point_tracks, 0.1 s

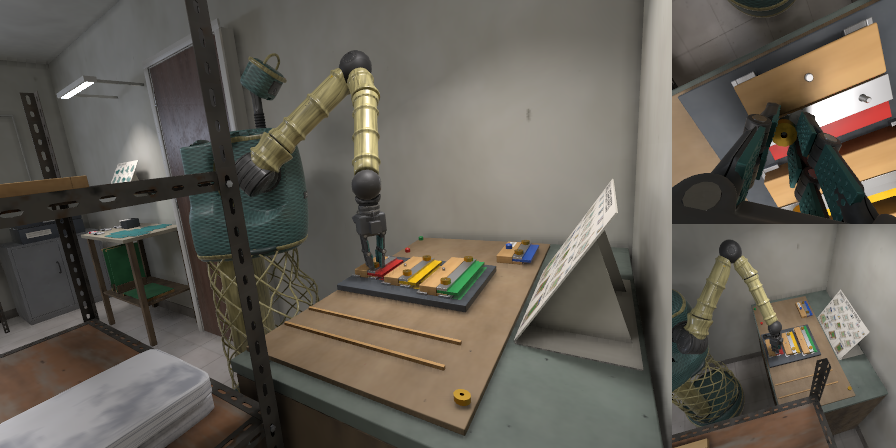R 117 111 1047, 13 97 19, 97 -16 19, 21. Camera 404, -12 -97 -19
0: (369.6, 221.1, 1.024)
1: (367.4, 261.1, 1.043)
2: (380.1, 258.7, 1.051)

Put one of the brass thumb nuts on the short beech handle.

0: (369.3, 221.0, 1.023)
1: (370.5, 260.4, 1.044)
2: (376.5, 259.0, 1.049)
